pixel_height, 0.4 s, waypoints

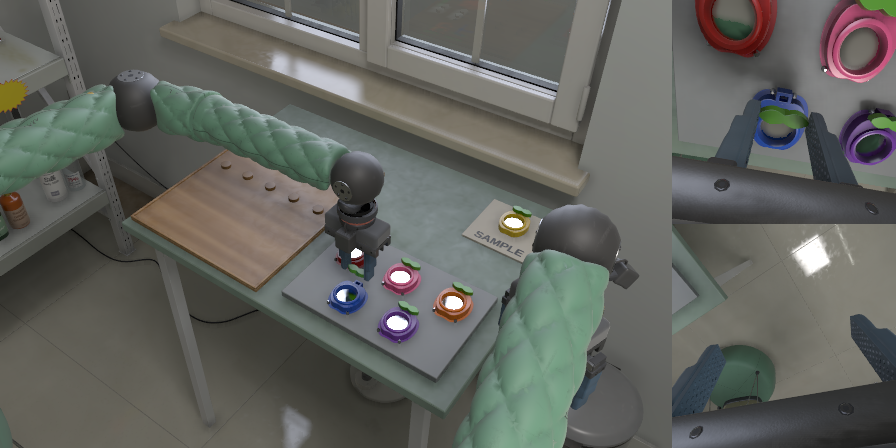R 240 725 529, 0 100 0, 57 0 -82, 110. L 17 920 894, 0 100 0, 79 0 -61, 41. Camera 995, -2 67 74, 100 2 0

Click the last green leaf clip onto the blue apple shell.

R541365269 L357269068500497500490
